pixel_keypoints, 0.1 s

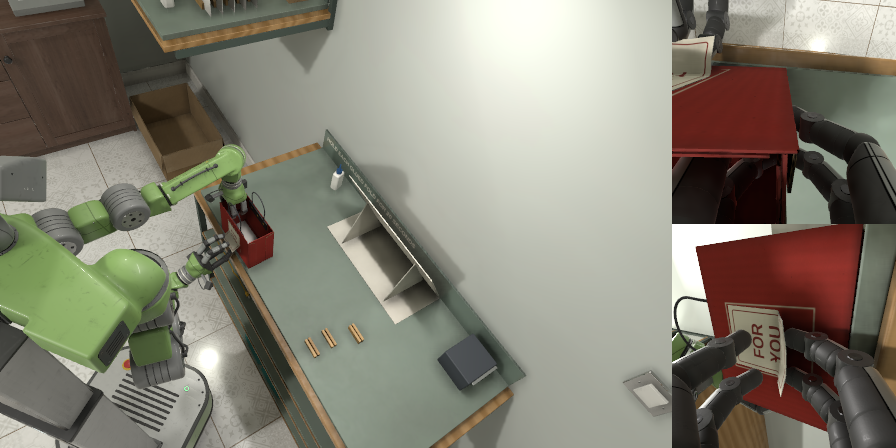R -353 65 1424, 79 -61 4, 21 33 92, 24, tips 19 -33 146, 18 7 148, -18 7 149, -18 -27 146. L -342 -43 1468, -15 57 81, -58 -72 39, 0, tips 19 6 146, 18 -6 146, -18 -7 146, -18 6 146. Base. Camera 2108, 15 -57 -81

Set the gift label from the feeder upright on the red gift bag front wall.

R360560491390525505393531498t500500500i500499500m500500500r500496500 L396447501396477501399484501t500479487i500532479m500530480r500470481 B500500500
